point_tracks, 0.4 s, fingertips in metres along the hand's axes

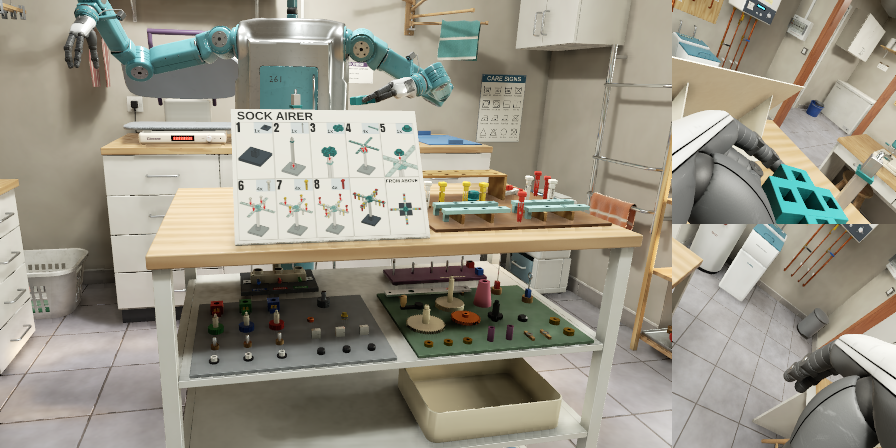R -727 -464 1479, -2 96 27, -7 27 -96, 96, tips 15 -12 123, 21 106 124, 4 106 125. L 94 -364 1471, -92 28 28, 19 -30 93, 47, tips 15 -3 125, 15 -86 125, 6 -44 63. Base. Camera 1208, 2 -96 -27
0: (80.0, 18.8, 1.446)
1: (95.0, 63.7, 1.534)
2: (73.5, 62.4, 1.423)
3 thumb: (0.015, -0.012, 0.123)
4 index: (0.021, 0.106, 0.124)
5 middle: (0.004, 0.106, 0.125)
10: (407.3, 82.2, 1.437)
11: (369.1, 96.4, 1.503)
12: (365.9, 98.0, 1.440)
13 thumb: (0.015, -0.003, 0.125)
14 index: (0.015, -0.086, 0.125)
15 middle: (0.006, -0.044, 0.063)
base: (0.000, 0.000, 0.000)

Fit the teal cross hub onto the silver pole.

0: (80.0, 18.8, 1.446)
1: (95.0, 63.7, 1.535)
2: (73.5, 62.4, 1.423)
10: (379.2, 70.5, 1.382)
11: (347.7, 83.7, 1.472)
12: (338.3, 84.1, 1.429)
13 thumb: (0.015, -0.020, 0.124)
14 index: (0.016, -0.070, 0.125)
